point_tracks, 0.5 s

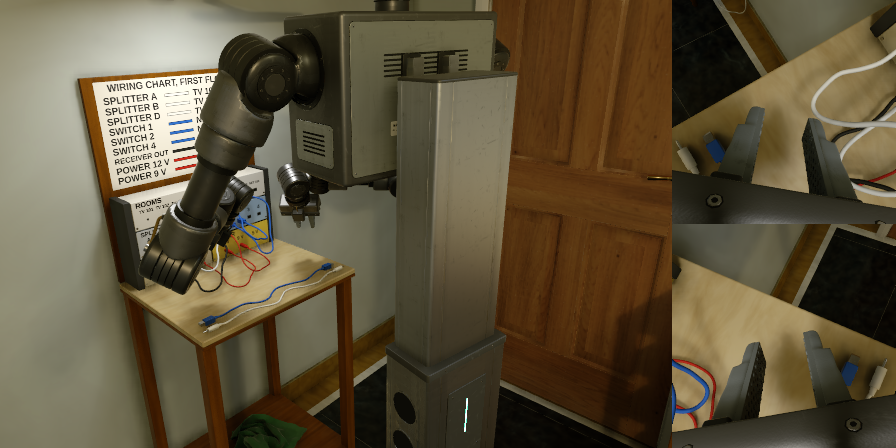R -92 -2 1505, 11 54 83, 99 1 -14, 32. L -356 92 1258, -54 79 29, -4 -36 93, 32. Base. Camera 656, -3 -94 -35
0: (297.7, 199.0, 1.405)
1: (296.1, 222.2, 1.509)
2: (313.0, 222.3, 1.502)
10: (215.6, 221.8, 1.224)
11: (195.5, 255.4, 1.282)
12: (190.8, 264.2, 1.234)
base: (0.000, 0.000, 0.000)

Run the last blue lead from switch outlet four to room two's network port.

0: (300.5, 220.7, 1.406)
1: (307.4, 239.4, 1.515)
2: (322.7, 241.5, 1.494)
10: (221.5, 241.8, 1.231)
11: (200.3, 280.0, 1.270)
12: (203.6, 288.9, 1.225)
